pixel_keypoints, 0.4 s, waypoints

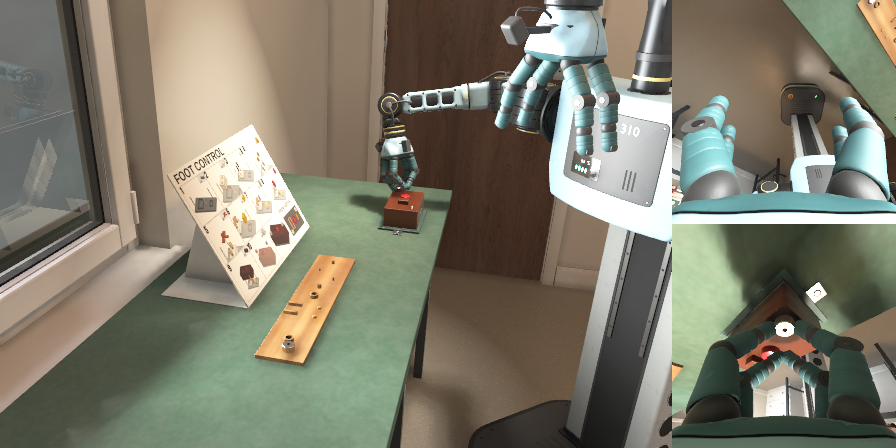R 182 -105 1627, 15 98 14, 84 -20 50, 15, tips 18 -15 130, 19 17 130, -19 5 128, -19 -5 128. L 256 -113 697, -2 92 39, -44 -36 82, 112, tips 19 66 131, 19 -66 131, -19 -66 131, -19 66 131. Base. Camera 617, 2 -92 -39

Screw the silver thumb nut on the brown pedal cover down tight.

R567377501556441507562443492t500518491i500471484m500477485r500523486 L731197500 B500500500
